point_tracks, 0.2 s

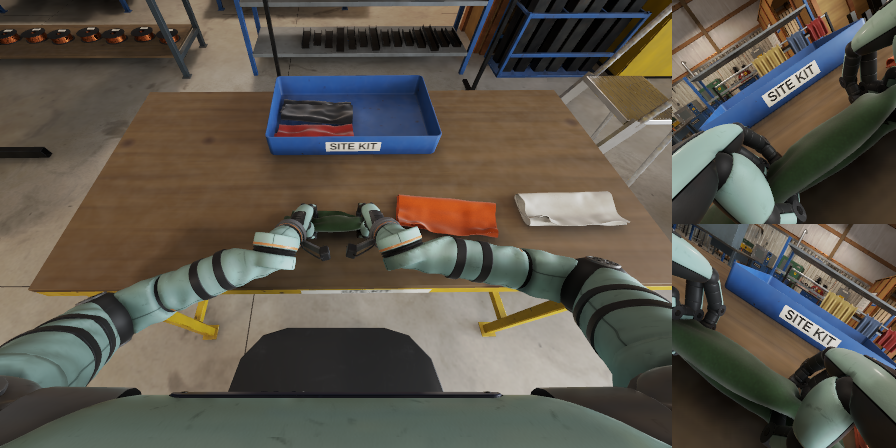R 54 2 638, -28 30 91, 0 -95 31, 5, tips 15 27 89, 15 53 91, 6 37 57. L -49 3 638, 26 28 92, 1 96 -29, 5, tips 13 -26 92, 16 -49 90, 6 -38 50. Base. Head 0 55. Camera 559, 0 -52 -86
0: (377.9, 206.6, 0.528)
1: (357.0, 228.6, 0.634)
2: (356.8, 219.0, 0.642)
3: (0.015, 0.027, 0.089)
4: (0.015, 0.053, 0.091)
5: (0.006, 0.037, 0.057)
10: (295.6, 208.0, 0.527)
11: (315.1, 228.9, 0.634)
12: (315.2, 219.4, 0.642)
13: (0.013, -0.026, 0.092)
14: (0.016, -0.049, 0.090)
15: (0.006, -0.038, 0.050)
base: (0.000, 0.000, 0.000)
head: (0.000, 0.959)

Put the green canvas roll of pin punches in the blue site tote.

0: (377.3, 204.9, 0.528)
1: (356.6, 227.0, 0.634)
2: (356.4, 219.4, 0.640)
3: (0.016, 0.034, 0.087)
4: (0.016, 0.046, 0.088)
10: (295.1, 205.6, 0.524)
11: (315.0, 227.2, 0.631)
12: (315.1, 219.4, 0.637)
13: (0.016, -0.045, 0.081)
14: (0.017, -0.037, 0.083)
15: (0.006, -0.038, 0.052)
